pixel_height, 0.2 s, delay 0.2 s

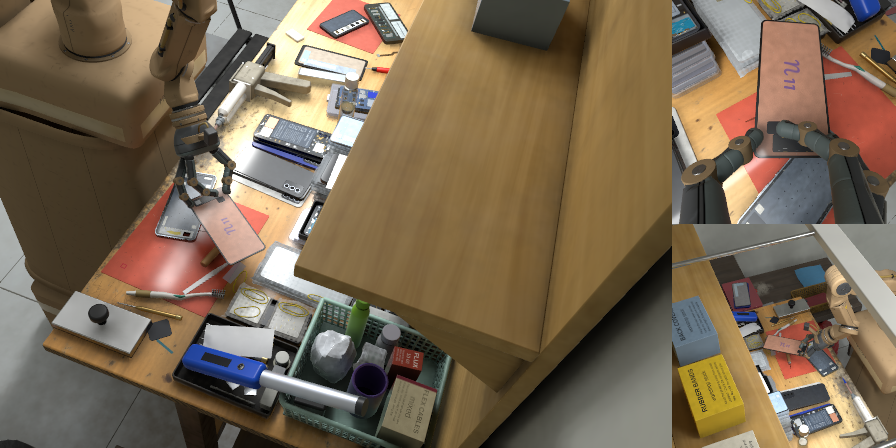R -127 824 690, 34 74 -58, -80 -9 -59, 32, tips 0 -25 121, 10 1 116, -10 42 123. Camera 904, 9 79 61, 99 -11 0

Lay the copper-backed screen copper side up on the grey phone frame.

R205179077498533501485t500521492i500500500m500468495
